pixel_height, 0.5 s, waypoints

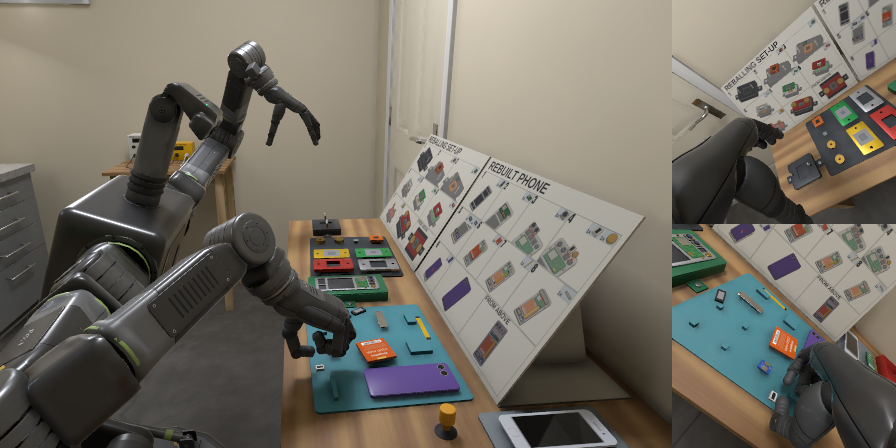R -23 393 555, 0 100 1, 98 0 19, 6, tips 17 32 106, 18 63 108, 6 43 74, -10 40 66, -22 39 59. L -111 147 1126, 0 100 0, -99 0 -13, 96, tips 15 12 123, 21 -106 124, 4 -106 125, -13 -107 122, -28 -104 102. Base. Camera 419, 0 31 95, 100 0 0

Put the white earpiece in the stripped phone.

R319371002500499500501t500499500i500499500m500500500r500500500l500500500 L292140271500500500500 B500500500
